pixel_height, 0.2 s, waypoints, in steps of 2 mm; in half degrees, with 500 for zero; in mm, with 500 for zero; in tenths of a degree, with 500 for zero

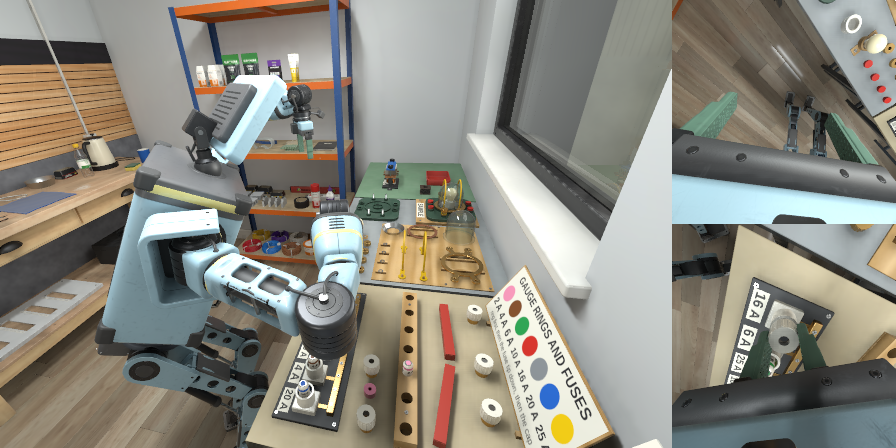R -22 536 671, 0 100 0, 92 0 38, 32. L -137 304 1190, 0 100 0, 37 0 -93, 110. Base. Camera 1461, -3 47 88, 100 6 0

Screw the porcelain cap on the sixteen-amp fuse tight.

R338280462500477500510 B500500500
